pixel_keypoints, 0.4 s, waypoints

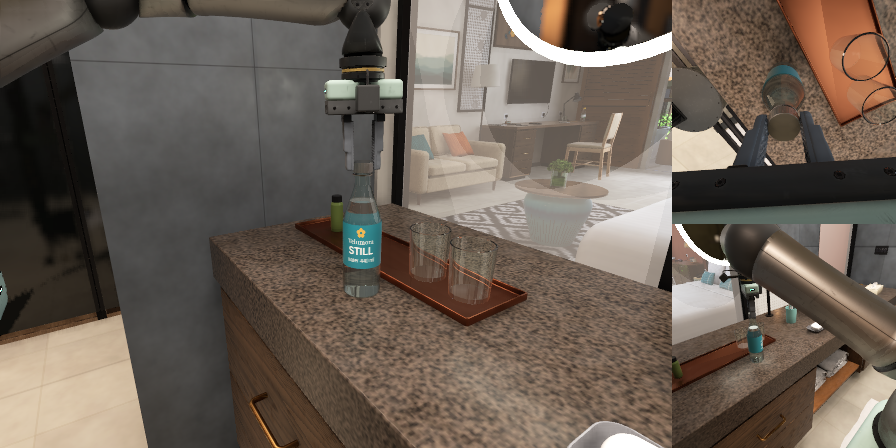R 42 -98 612, 2 95 31, 99 -6 11, 31. Camera 318, -1 -95 -30

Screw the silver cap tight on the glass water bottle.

R526309511513425525537427496
